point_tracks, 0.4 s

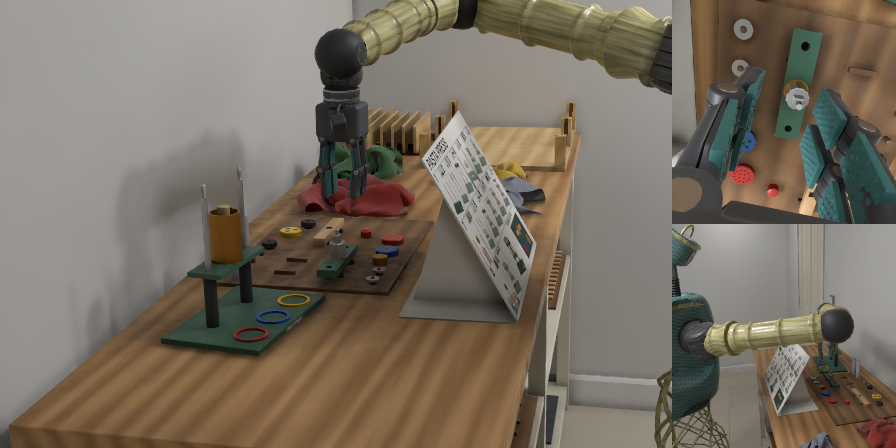R 14 -67 1943, 3 96 27, -93 -8 37, 40. Base. Camera 643, -4 -96 -27
0: (341.1, 117.3, 1.910)
1: (358.8, 185.9, 1.932)
2: (326.8, 183.6, 1.954)
base: (0.000, 0.000, 0.000)

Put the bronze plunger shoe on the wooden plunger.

0: (370.5, 144.9, 1.971)
1: (387.6, 211.0, 1.993)
2: (356.3, 208.6, 2.016)
